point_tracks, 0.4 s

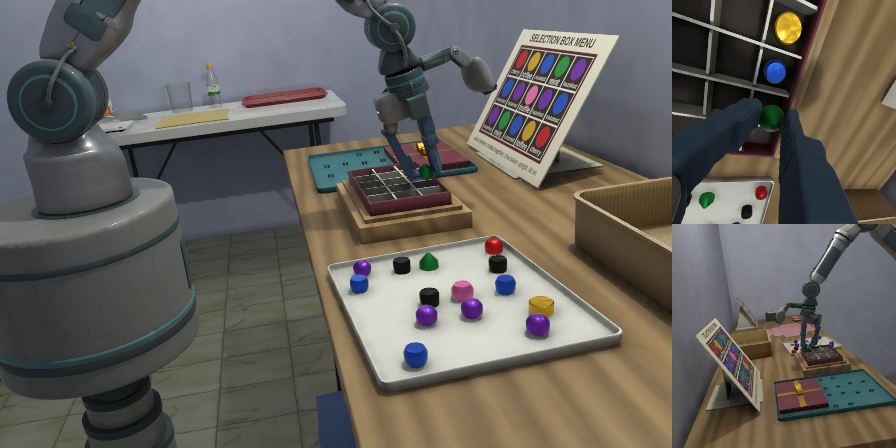R 168 -100 1087, 33 88 35, 93 -36 1, 25. Base. Camera 376, -11 -94 -33
0: (410.9, 101.0, 1.045)
1: (418.5, 170.3, 1.086)
2: (442.5, 161.1, 1.087)
base: (0.000, 0.000, 0.000)

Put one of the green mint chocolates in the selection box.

0: (411.5, 107.6, 1.048)
1: (420.1, 176.0, 1.090)
2: (442.1, 167.6, 1.090)
